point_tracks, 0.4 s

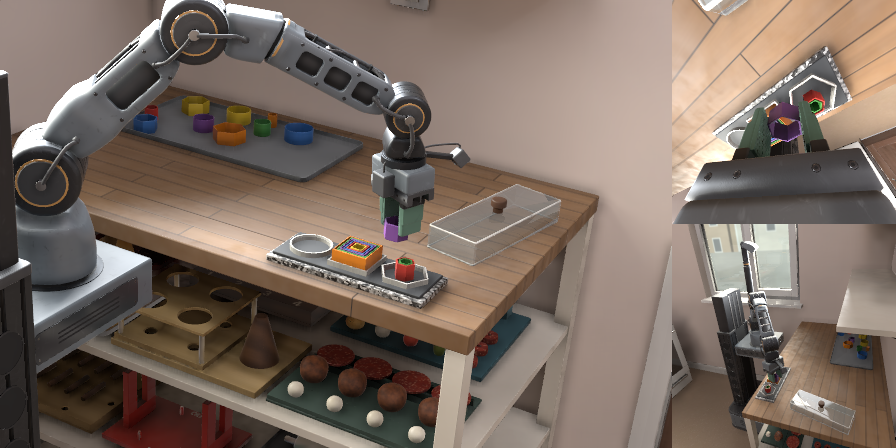R 103 -5 1760, -1 89 46, 56 39 -73, 36. Base. Camera 827, 7 -90 -42
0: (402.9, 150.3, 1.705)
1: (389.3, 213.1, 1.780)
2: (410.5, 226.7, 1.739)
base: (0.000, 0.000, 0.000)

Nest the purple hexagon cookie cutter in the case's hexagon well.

0: (415.2, 167.0, 1.675)
1: (402.4, 231.0, 1.748)
2: (420.8, 243.9, 1.711)
